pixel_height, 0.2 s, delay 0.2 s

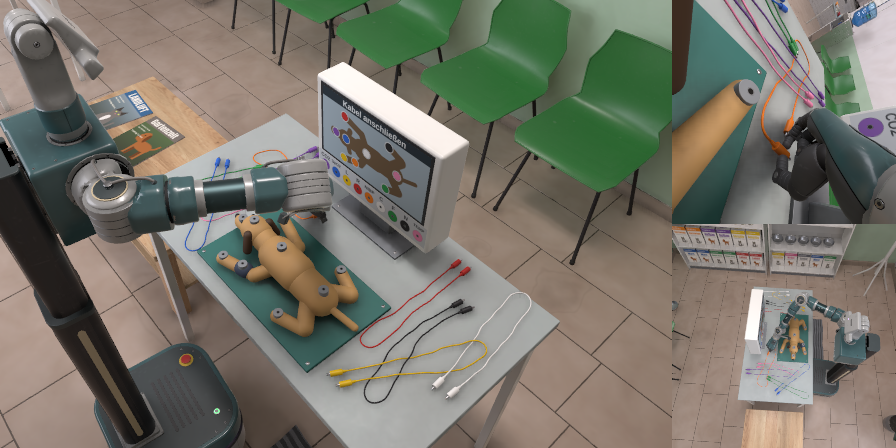R -38 1197 1128, 31 94 14, -42 0 91, 3, tips 18 33 106, 18 58 108, 6 45 63, -10 43 56, -22 42 51. Base. Camera 1209, 0 74 67, 100 0 0

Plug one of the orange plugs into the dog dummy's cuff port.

R323212011500465501497t500505496i501493496m500500500r500500500l500500500
